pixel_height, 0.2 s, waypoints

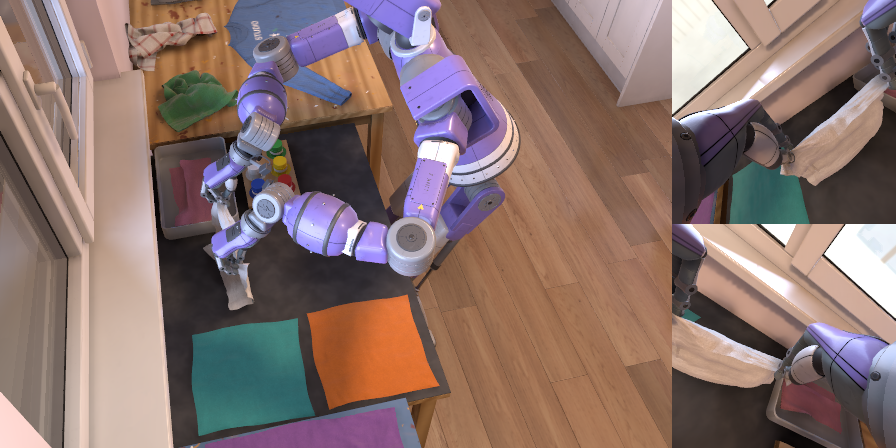R -272 1228 1054, 0 100 0, -98 0 -20, 0, tips 11 52 121, 20 43 123, 3 64 124, -13 52 122. L -235 1231 880, 0 100 0, 98 0 21, 0, tips 16 -36 125, 21 -49 125, 4 -45 124, -12 -47 122. Base. Camera 1392, 0 78 63, 100 1 0

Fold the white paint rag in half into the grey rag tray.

R220192196500499500500t510534477i498481489m501489496r500500500 L229252194500499499500t506455474i496525486m502510493r500500500 B500500500
